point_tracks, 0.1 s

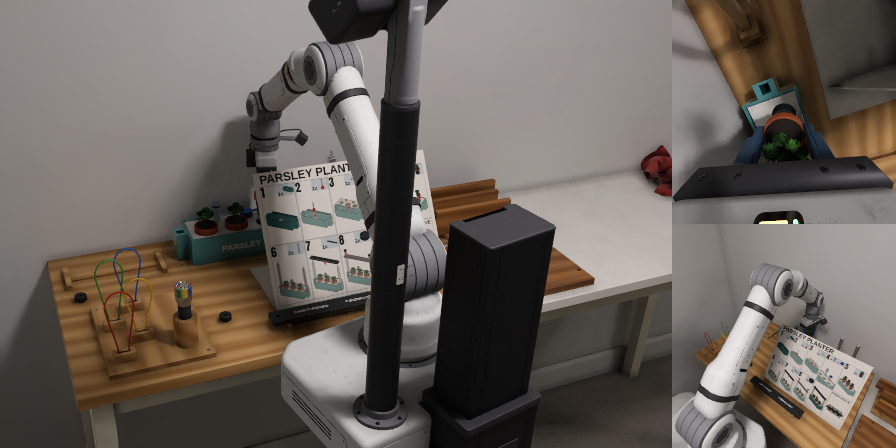R -170 -73 1950, -3 88 47, 14 47 -87, 55. Base. Camera 984, 3 -89 -46
0: (264.2, 146.8, 1.894)
1: (263.9, 186.1, 1.983)
2: (265.8, 199.6, 1.918)
base: (0.000, 0.000, 0.000)

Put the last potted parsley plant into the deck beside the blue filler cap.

0: (263.9, 153.3, 1.901)
1: (263.7, 193.0, 1.986)
2: (265.4, 204.8, 1.929)
base: (0.000, 0.000, -0.001)
